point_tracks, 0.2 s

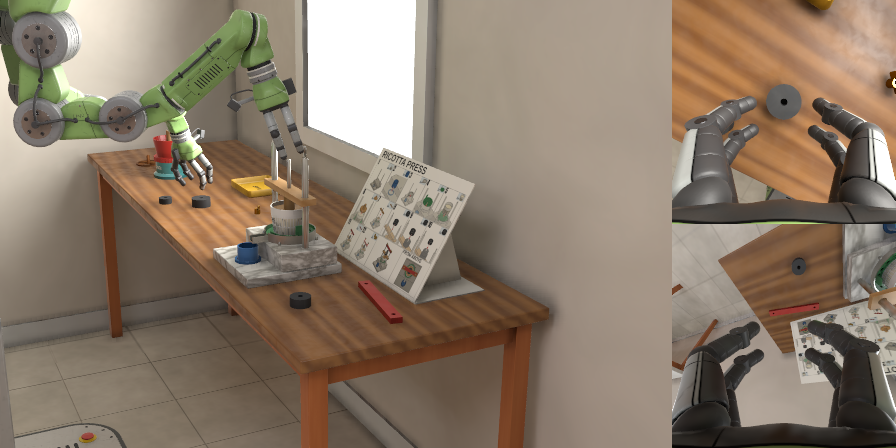R -96 -161 1881, 33 90 28, -11 -26 96, 52, tips 19 -34 146, 18 34 146, -18 33 146, -18 -33 146. L -430 -132 2757, 20 81 55, 81 17 -55, 62, tips 18 39 147, 18 -39 147, -18 -39 146, -18 39 146. Base. Camera 1540, 0 -95 -30
0: (268.8, 92.1, 1.847)
1: (290.0, 149.2, 1.846)
2: (288.0, 143.2, 1.915)
3: (0.019, -0.034, 0.146)
4: (0.018, 0.034, 0.146)
5: (-0.018, 0.033, 0.146)
6: (-0.018, -0.033, 0.146)
10: (183.7, 146.2, 2.691)
11: (204.8, 181.8, 2.734)
12: (185.4, 177.9, 2.779)
13: (0.018, 0.039, 0.147)
14: (0.018, -0.039, 0.147)
15: (-0.018, -0.039, 0.146)
16: (-0.018, 0.039, 0.146)
base: (0.000, 0.000, 0.000)

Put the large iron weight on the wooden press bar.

0: (268.8, 92.2, 1.848)
1: (290.0, 149.3, 1.846)
2: (288.0, 143.2, 1.916)
3: (0.019, -0.035, 0.146)
6: (-0.018, -0.034, 0.146)
10: (184.7, 149.8, 2.698)
11: (205.7, 185.3, 2.741)
12: (186.3, 181.3, 2.787)
13: (0.018, 0.040, 0.147)
16: (-0.018, 0.038, 0.146)
